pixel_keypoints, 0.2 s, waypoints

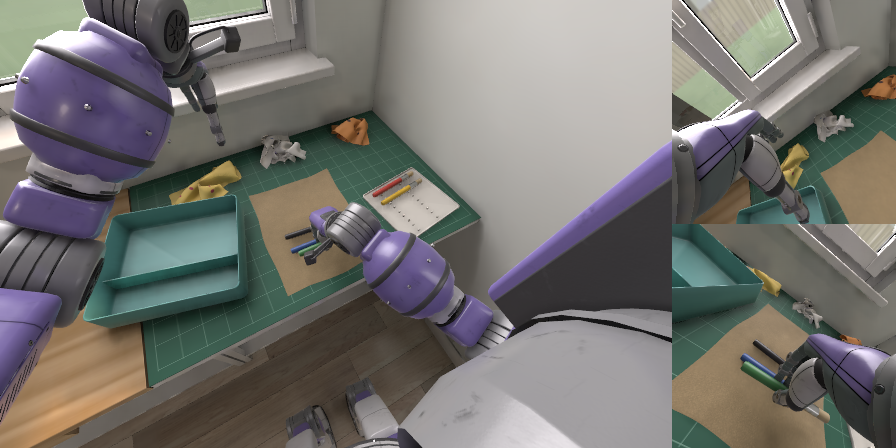R -30 44 633, 0 55 83, -44 -75 49, 11, tips 15 33 125, 24 59 126, 6 59 126, -10 43 56. L -230 -196 485, 0 55 83, 40 77 -51, 96, tips 15 12 123, 21 -106 124, 4 -106 125, -13 -107 122. Base. Head -23 56. Camera 601, 0 -55 -83

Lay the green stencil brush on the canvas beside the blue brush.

R480496528485540527481531518t501511496i499494498m499494498r500500500 L348240499384373503374319499 B500500500
